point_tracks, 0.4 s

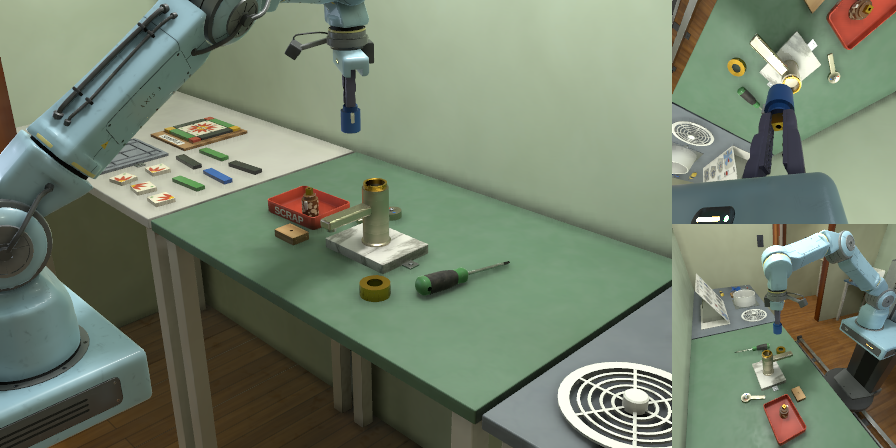R 22 -220 1376, 3 91 42, -17 -41 90, 11. Base. Camera 680, -4 -91 -42
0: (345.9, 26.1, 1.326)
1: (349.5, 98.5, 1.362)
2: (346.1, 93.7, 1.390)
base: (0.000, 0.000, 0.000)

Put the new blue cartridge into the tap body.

0: (370.1, 50.8, 1.361)
1: (367.8, 119.6, 1.404)
2: (374.4, 116.7, 1.418)
